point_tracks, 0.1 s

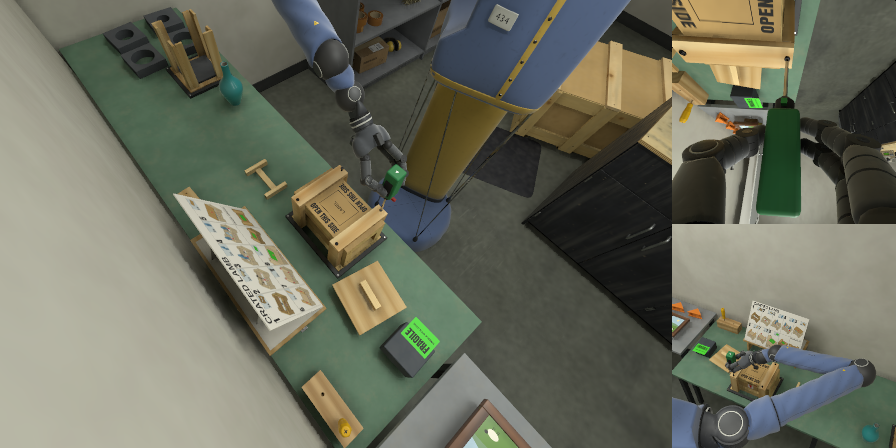R 154 -113 869, 45 82 35, 77 -56 31, 36, tips 0 -31 177, 15 27 177, -15 29 178. Base. Camera 1059, 6 -43 -90
0: (371.6, 145.8, 0.827)
1: (381.6, 188.8, 0.860)
2: (395.5, 178.7, 0.878)
3: (0.000, -0.031, 0.177)
4: (0.015, 0.027, 0.177)
5: (-0.015, 0.029, 0.178)
base: (0.000, 0.000, 0.000)

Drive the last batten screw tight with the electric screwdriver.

0: (370.5, 146.3, 0.824)
1: (383.8, 187.5, 0.861)
2: (393.6, 179.6, 0.874)
3: (0.000, -0.008, 0.168)
4: (0.015, 0.013, 0.173)
5: (-0.015, 0.013, 0.174)
